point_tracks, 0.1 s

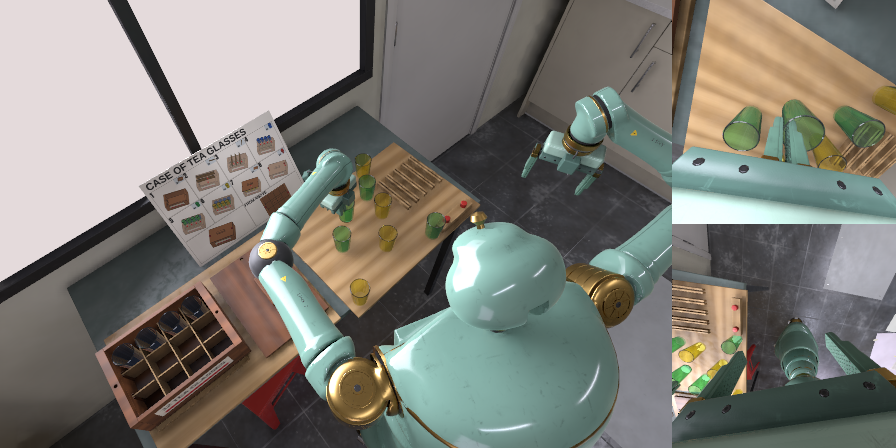R 507 -103 913, 4 52 86, 89 37 -26, 110. L 15 -42 1140, 9 47 88, 57 -74 34, 6. Base. Camera 1066, -5 -52 -85
0: (576.7, 143.9, 0.810)
1: (523.3, 169.9, 0.930)
2: (580.9, 188.8, 0.896)
10: (336.5, 185.7, 1.035)
11: (342.5, 205.4, 1.145)
12: (337.5, 211.8, 1.136)
base: (0.000, 0.000, 0.000)

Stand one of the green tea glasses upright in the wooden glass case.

0: (576.8, 143.9, 0.810)
1: (523.3, 170.0, 0.930)
2: (581.0, 188.9, 0.896)
10: (334.4, 175.8, 0.993)
11: (340.3, 197.9, 1.102)
12: (336.2, 203.0, 1.095)
